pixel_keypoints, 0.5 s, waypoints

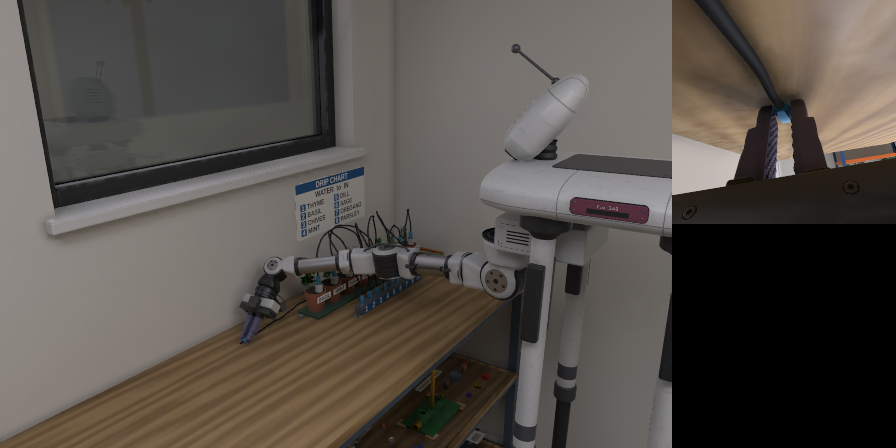R -265 334 1663, -35 86 -38, 86 13 -50, 13. Base. Camera 1660, -3 -96 -28

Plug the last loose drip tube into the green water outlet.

R426594491406648489412649493 B500500500
